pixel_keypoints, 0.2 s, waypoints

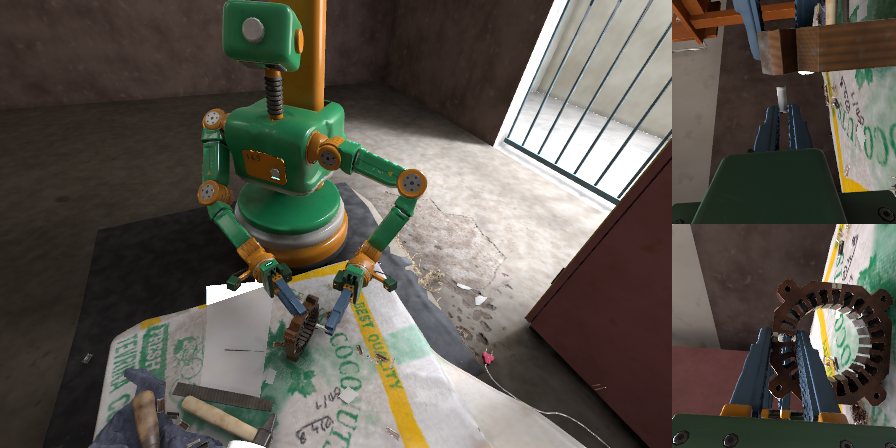R -73 188 635, 62 53 -58, -4 76 65, 23. L -10 205 613, -41 57 -72, -5 77 64, 8. Camera 661, 5 -76 -65

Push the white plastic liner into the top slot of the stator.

R436580500464630512464638489 L514587501491654498491645504
